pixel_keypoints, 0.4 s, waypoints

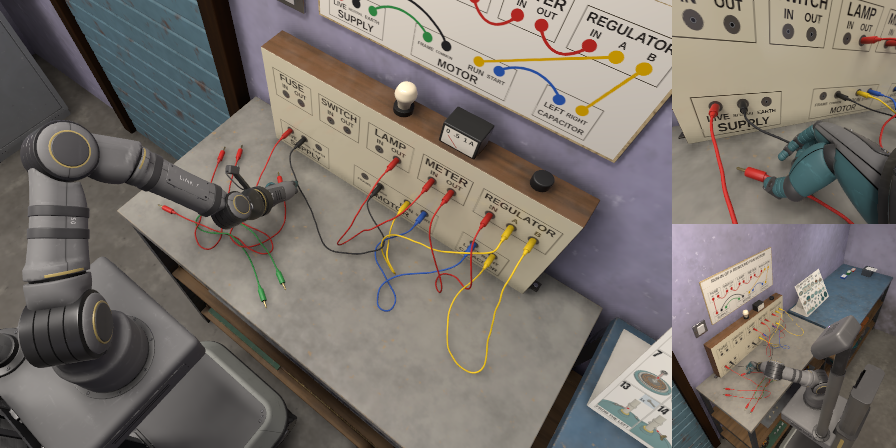R -129 -92 1105, -12 -19 98, 98 -16 9, 16, tips 13 20 104, 13 59 105, 5 36 62. Base. Camera 1739, 0 -51 -86

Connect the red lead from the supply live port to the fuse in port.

R446444535436440530453434532t501500500i500500501m500500500 B500500500
